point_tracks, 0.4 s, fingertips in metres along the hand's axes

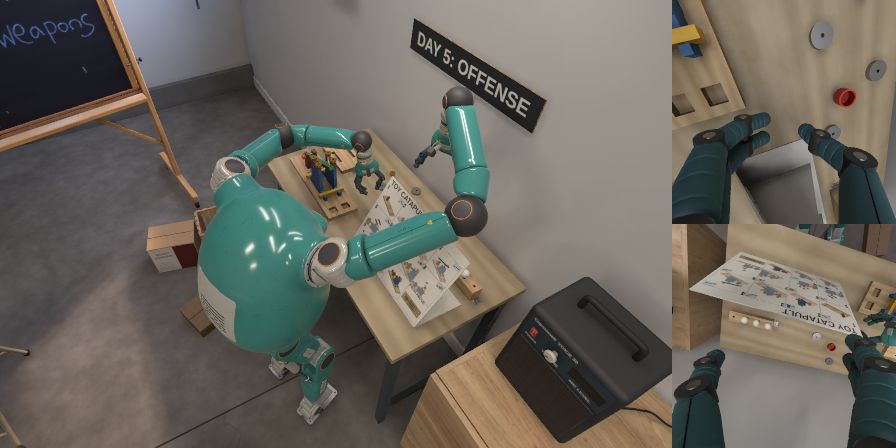R 300 -146 1161, 0 66 75, -71 -53 47, 126, tips 0 -75 146, 12 74 147, -12 74 147. L 136 -140 1569, 20 63 75, 97 -24 -5, 30, tips 0 24 146, 12 -22 147, -12 -23 147. Base. Camera 1204, -1 -66 -75
0: (447.4, 138.5, 1.071)
1: (460.3, 184.8, 1.127)
2: (418.4, 161.0, 1.195)
3 thumb: (0.000, -0.075, 0.146)
4 index: (0.012, 0.074, 0.147)
5 middle: (-0.012, 0.074, 0.147)
10: (365.4, 164.5, 1.478)
11: (376.0, 185.6, 1.567)
12: (363.5, 188.8, 1.570)
13 thumb: (0.000, 0.024, 0.146)
14 index: (0.012, -0.022, 0.147)
15 middle: (-0.012, -0.023, 0.147)
base: (0.000, 0.000, 0.000)

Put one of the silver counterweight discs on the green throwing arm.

0: (447.7, 138.8, 1.071)
1: (460.6, 185.0, 1.127)
2: (418.7, 161.2, 1.195)
10: (365.6, 164.7, 1.478)
11: (376.2, 185.7, 1.567)
12: (363.6, 188.9, 1.570)
13 thumb: (0.000, 0.025, 0.146)
14 index: (0.012, -0.023, 0.147)
base: (0.023, 0.027, -0.102)
